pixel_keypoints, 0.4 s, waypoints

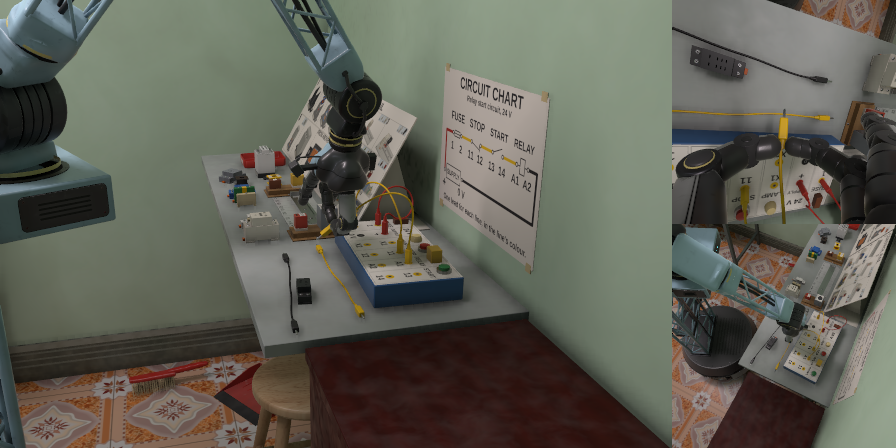R -5 1 1360, -12 81 57, -33 -57 75, 3, tips 0 -15 159, 30 100 175, 0 11 161, -30 99 175. Camera 565, 0 -94 -34

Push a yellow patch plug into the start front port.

R498419446513500455507494451t500515490i500500500m500477484r500500500
